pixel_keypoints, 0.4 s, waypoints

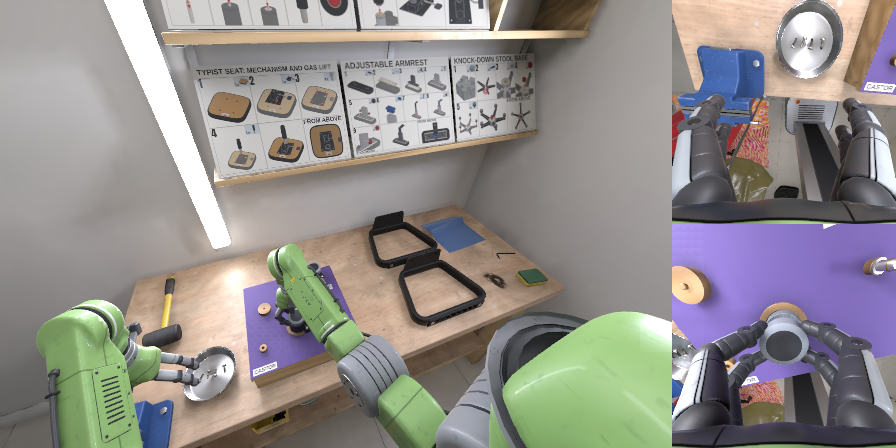R -123 290 766, 0 78 63, 100 -5 7, 34, tips 19 -25 145, 18 25 145, -18 26 145, -18 -26 145. L -396 364 542, 0 78 63, 92 -25 31, 126, tips 18 74 147, 18 -74 147, -18 -74 147, -18 74 147. Base. Camera 850, 0 -78 -63

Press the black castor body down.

R456603505455638505467636504t499530486i500457477m501456477r501543478 L293709501 B500500500
